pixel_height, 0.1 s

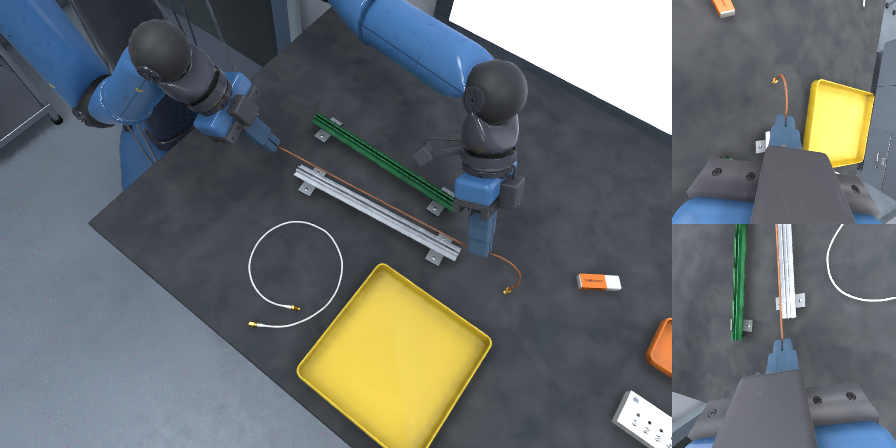R -107 640 461, 51 86 -1, -40 23 -89, 1. L 213 630 274, 9 84 -53, -61 -37 -70, 1. Camera 705, 1 90 44, 100 -1 0

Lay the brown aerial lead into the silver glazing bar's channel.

R268146052502500505499 L477248062500500500499
